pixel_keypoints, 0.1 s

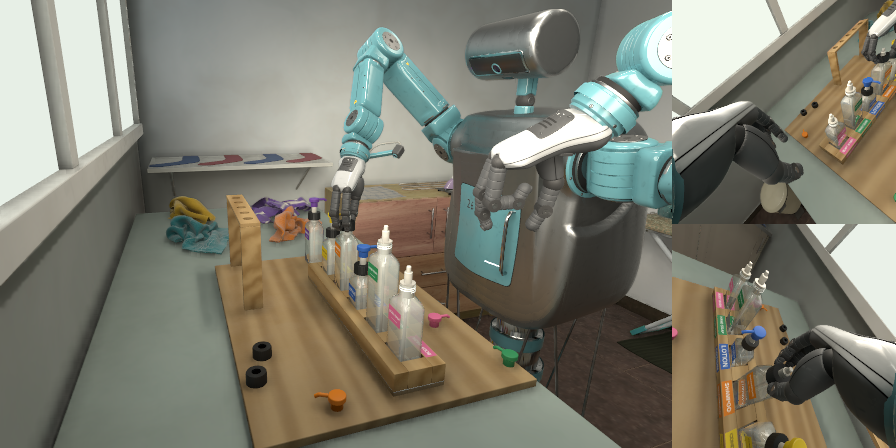R 24 -3 902, -2 96 29, -45 25 -86, 26, tips 15 26 124, 24 66 125, 6 67 125. L 210 -5 514, -2 88 47, 100 1 3, 25, tips 15 -19 124, 15 -74 125, 7 -44 74. Base. Camera 447, 2 -96 -28

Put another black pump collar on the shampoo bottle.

R511413500515494490505499510t503520494i498491497m499490496 L695344501687492501654491501t500500500i500500500m500500499 B500500500
